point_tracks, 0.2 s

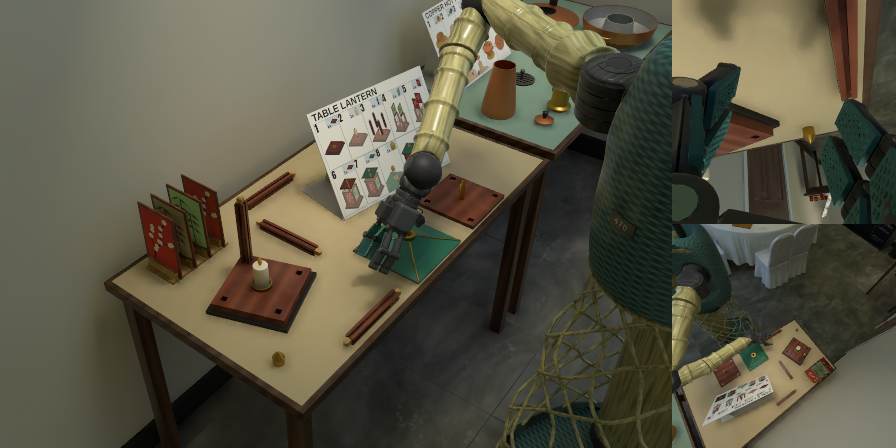R 87 80 1674, -48 87 16, 33 34 -88, 70. Base. Camera 1222, -1 -78 -63
0: (397.9, 212.6, 1.655)
1: (365.5, 250.2, 1.714)
2: (380.0, 265.1, 1.634)
base: (0.000, 0.000, 0.000)

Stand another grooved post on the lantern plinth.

0: (400.1, 222.6, 1.643)
1: (365.0, 261.4, 1.689)
2: (391.5, 278.3, 1.629)
